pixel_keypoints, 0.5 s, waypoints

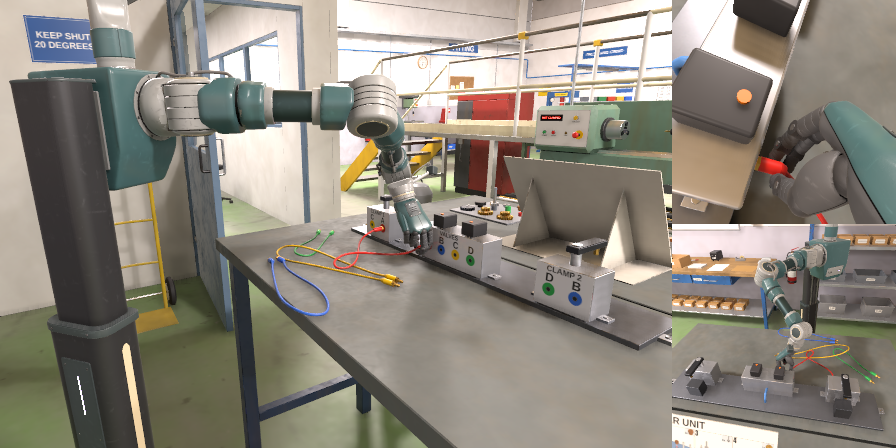R 224 62 1162, 9 81 58, 36 51 -78, 5, tips 14 37 123, 24 58 125, 6 57 124, -10 42 56, -22 41 51. Base. Camera 415, -2 -97 -26

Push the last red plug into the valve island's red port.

R586475506584527504587532510t505526488i497485494m499489495r499500500l500500500 B500500500
